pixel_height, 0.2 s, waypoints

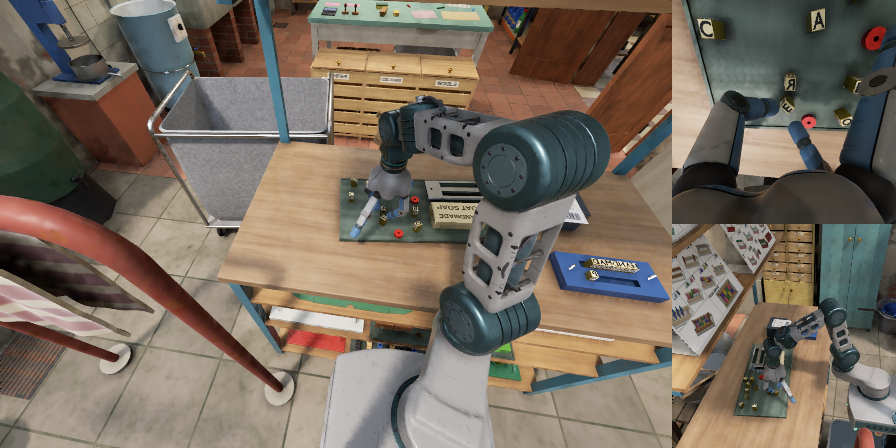R 133 578 496, 1 100 1, 72 0 -69, 24, tips 0 -21 157, 124 0 138, 0 21 157, -124 0 138. Base. Camera 651, 0 79 61, 100 0 0

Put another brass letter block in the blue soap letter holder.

R383210066500500500501i499500501m500500500r499500499 B500500500
